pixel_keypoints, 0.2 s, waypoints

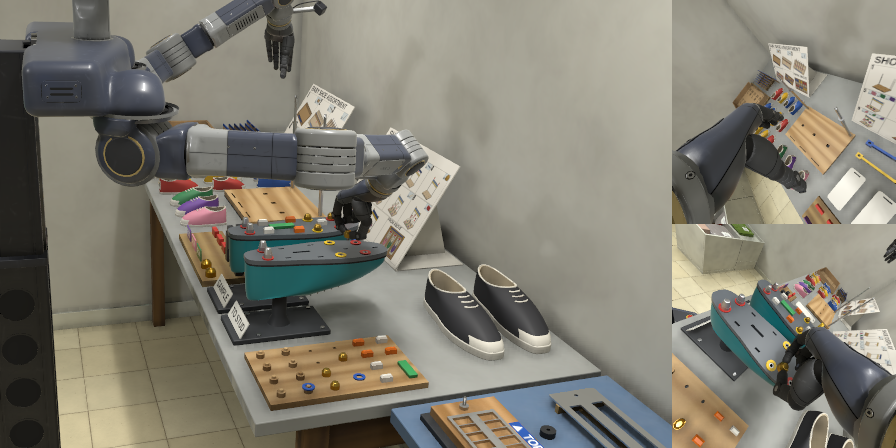R 26 27 1595, -10 93 37, -58 -35 74, 5, tips 18 32 106, 19 60 108, 6 46 62, -10 42 56, -22 41 51. L -133 -398 2076, -6 94 33, -1 33 -94, 96, tips 15 12 123, 21 -106 124, 4 -106 125, -13 -107 122, -28 -104 102. Base. Camera 753, 6 -94 -33

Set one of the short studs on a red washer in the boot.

R522424531520509532514505530t501508496i501491495m500500500r500500500l500500500 L450200500447275500450265500 B500500500
